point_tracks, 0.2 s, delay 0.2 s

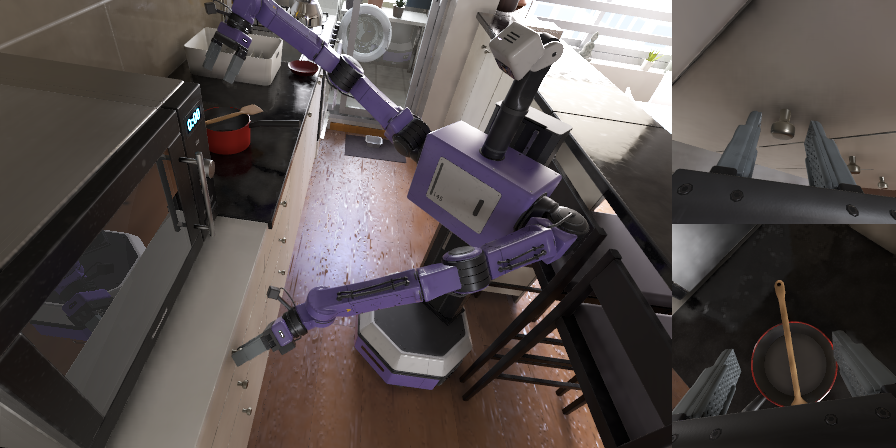R -336 -437 1026, -49 84 24, -72 -54 44, 94. L -212 294 808, -86 50 -8, -5 8 100, 45. Camera 856, 12 -71 -69
0: (235.4, 29.8, 0.998)
1: (229.3, 77.6, 1.001)
2: (206.4, 63.4, 1.051)
10: (287.6, 325.6, 0.818)
11: (244.1, 349.6, 0.840)
12: (237.9, 357.8, 0.775)

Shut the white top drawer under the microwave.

0: (235.4, 29.8, 0.997)
1: (229.3, 77.6, 1.001)
2: (206.5, 63.4, 1.051)
10: (317.6, 319.7, 0.821)
11: (274.0, 342.4, 0.855)
12: (269.0, 352.9, 0.766)
